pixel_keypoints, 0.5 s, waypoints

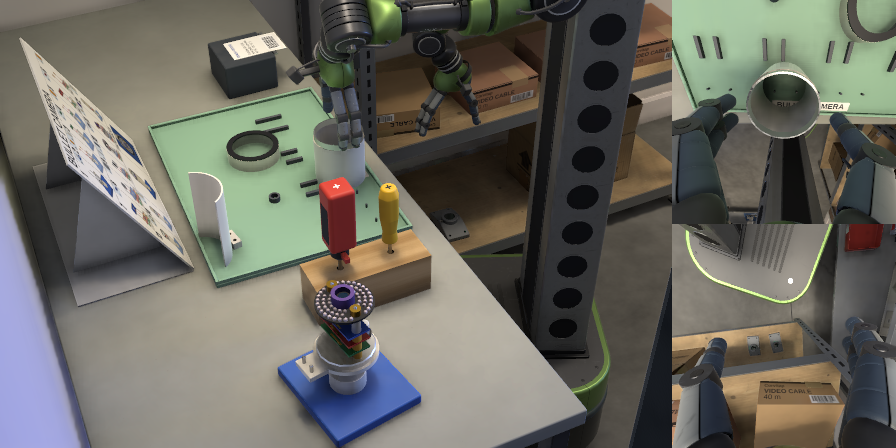R 264 -235 2239, -2 86 51, -92 19 -35, 126, tips 0 -75 146, 12 74 147, -12 74 147. L 4 -177 1669, 5 78 62, -31 -58 75, 104, tips 0 61 145, 12 -60 147, -12 -59 147. Base. Camera 1902, -4 -77 -63

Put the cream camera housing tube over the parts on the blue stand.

R615277500i500500500m500500500 L498279512491341512514398510t500500501i500500500m500500500 B500500500
